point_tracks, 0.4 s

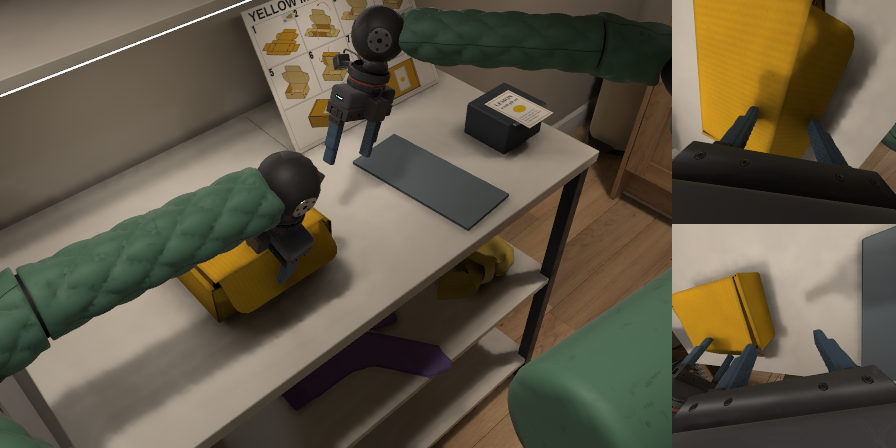R 22 -123 1135, -22 84 49, 70 -21 68, 80. L -107 52 1042, -21 50 84, 64 72 -27, 70. Camera 841, -3 -72 -69
0: (364.4, 86.1, 1.077)
1: (326.9, 155.7, 1.101)
2: (366.8, 147.9, 1.169)
10: (277.6, 217.2, 0.941)
11: (285.1, 276.7, 1.030)
12: (250.2, 235.2, 1.054)

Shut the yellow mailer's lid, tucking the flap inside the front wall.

0: (364.8, 85.8, 1.074)
1: (327.3, 155.5, 1.099)
2: (367.1, 147.8, 1.167)
10: (256.6, 201.5, 0.876)
11: (267.0, 266.7, 0.965)
12: (230.2, 223.0, 0.989)
